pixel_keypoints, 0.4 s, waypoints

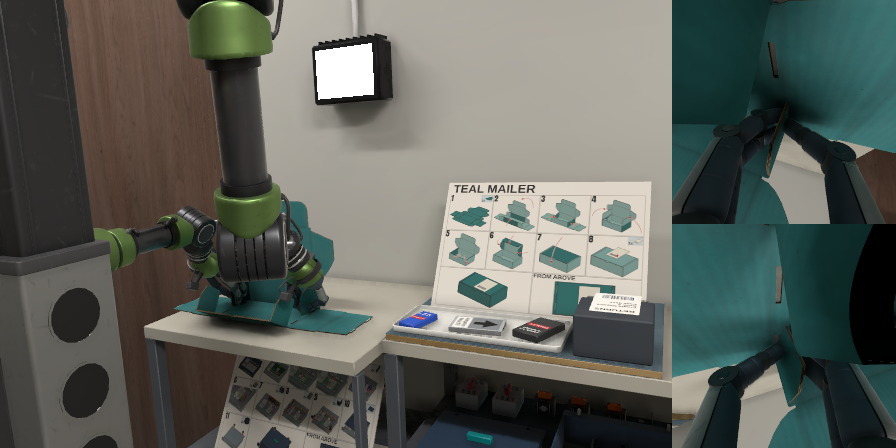R -65 187 1323, 5 71 70, -92 -25 31, 0, tips 0 -7 143, 12 9 147, -12 6 146. L -248 180 1430, 55 72 41, -73 19 65, 0, tips 0 6 145, 12 -7 147, -12 -10 146. Base. Camera 418, -6 -99 -16

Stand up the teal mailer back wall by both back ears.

R467561499476615498466609499t500495500i500505500m500505500 L371559502399610501404608501t500493498i500510495m500513495 B500500500
